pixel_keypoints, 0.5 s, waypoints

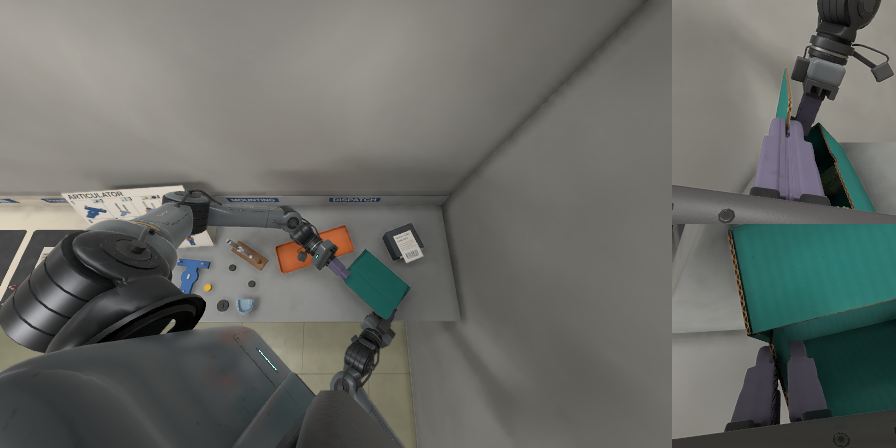R 188 296 793, 58 -41 70, -70 -68 19, 13. L 30 167 752, 73 65 -24, -41 69 60, 2. Base. Camera 951, 0 -35 -94

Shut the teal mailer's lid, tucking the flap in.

R535670485556637485546623487 L482538500506578504511571496
